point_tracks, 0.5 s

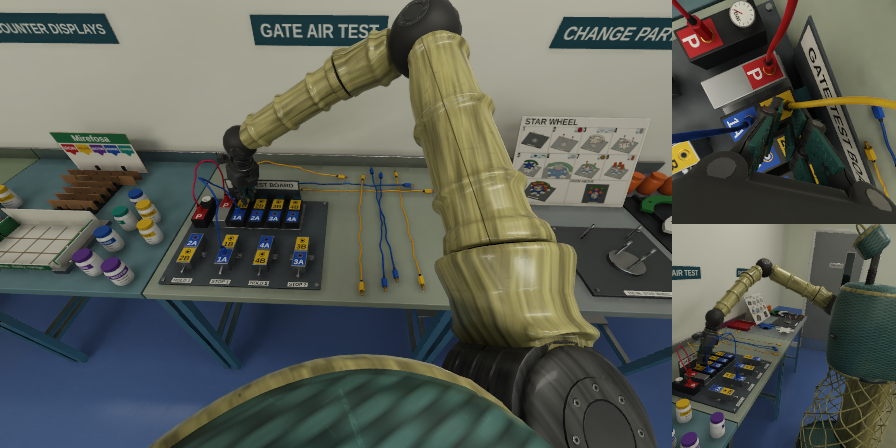R -303 -96 897, -23 51 83, 68 -53 51, 15. Base. Head -30 46. Camera 670, 0 -69 -72
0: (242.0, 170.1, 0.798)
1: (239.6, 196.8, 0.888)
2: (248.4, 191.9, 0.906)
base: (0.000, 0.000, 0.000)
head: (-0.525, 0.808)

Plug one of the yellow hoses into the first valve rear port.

0: (243.0, 173.0, 0.806)
1: (242.4, 198.2, 0.900)
2: (247.4, 195.3, 0.910)
head: (-0.523, 0.807)
